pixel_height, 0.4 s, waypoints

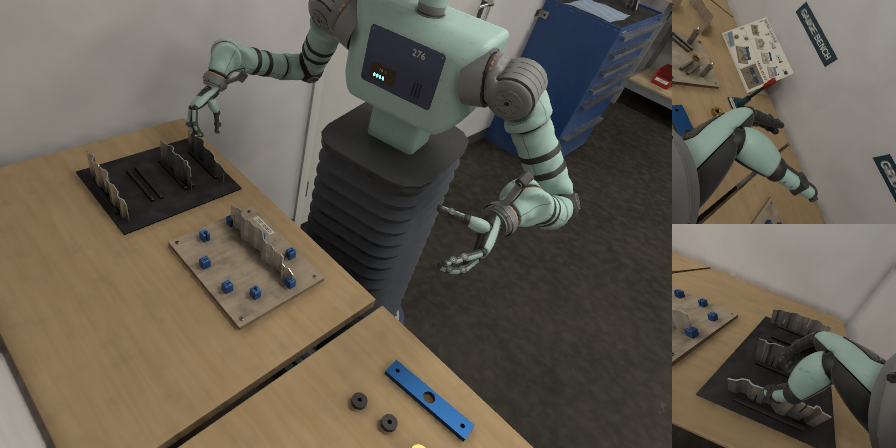R -218 736 1088, 27 89 -36, -80 1 -60, 33, tips 13 16 105, 18 62 105, 4 62 105. L 272 530 572, -99 -8 -7, -3 -39 92, 81, tips 13 10 103, 18 -89 104, 3 -89 105. Base. Camera 854, 11 68 73, 99 -17 0

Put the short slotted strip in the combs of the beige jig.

R204125115489531495501t500500500i500500500m500500500 L443236323500500500500 B500500500
